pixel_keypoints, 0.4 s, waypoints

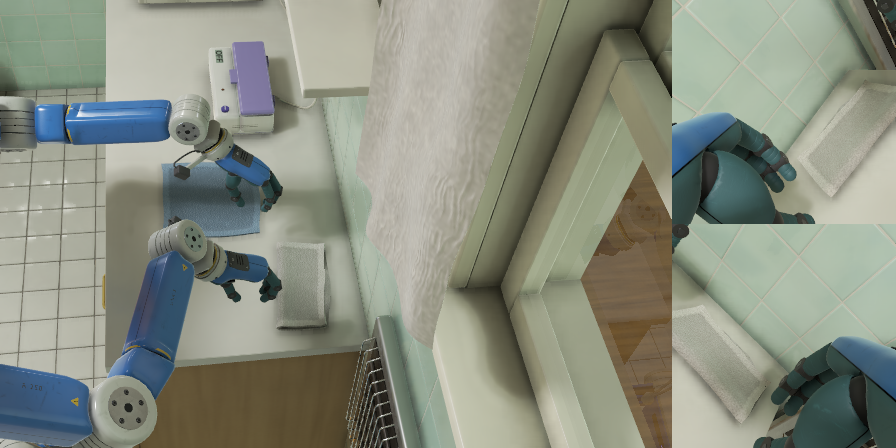R -154 125 1625, 0 61 79, 98 -15 12, 33, tips 15 23 124, 21 71 126, 4 71 125. L -161 -41 1757, 0 63 77, -99 -11 9, 33, tips 15 -23 124, 21 -71 125, 4 -71 125. Camera 2283, 9 -62 -78

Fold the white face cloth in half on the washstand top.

done
